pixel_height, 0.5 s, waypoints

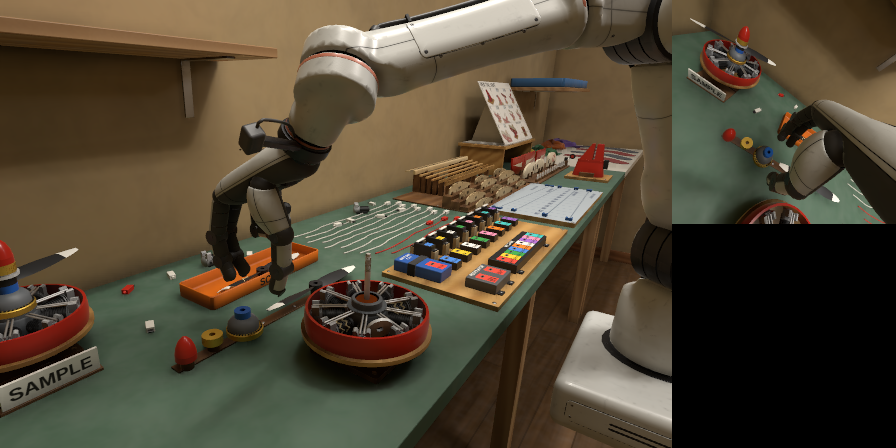R -110 244 553, 2 100 1, -78 1 63, 63, tips 21 25 177, 34 109 178, 9 108 178, -14 57 94, -31 56 84. Base. Camera 334, 0 29 96, 100 -1 0

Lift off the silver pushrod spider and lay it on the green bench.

R361229166499500502501t500499500i500500500r500500500l500500500
